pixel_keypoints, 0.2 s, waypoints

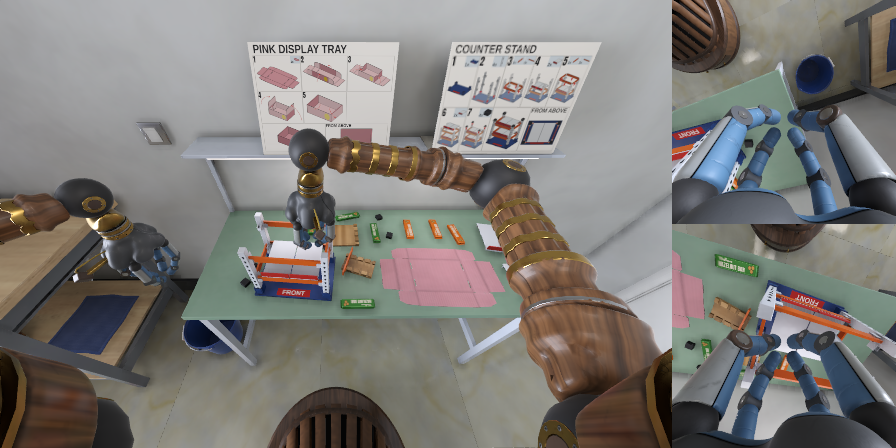R -70 44 658, -6 68 73, -86 -41 31, 20, tips 0 -20 179, 19 0 179, 0 19 179, -19 0 179. L -517 144 664, -1 70 72, -91 30 -30, 22, tips 0 21 179, 21 0 178, 0 -20 179, -21 0 179. Base. Head 0 46. Camera 766, 0 -69 -72

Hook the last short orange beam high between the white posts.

R498473539500518541490513529t500500499i500500500m500500500r500500500 L300533500316575498335566502t500500499i501500500m500499500r500500500 B500500500
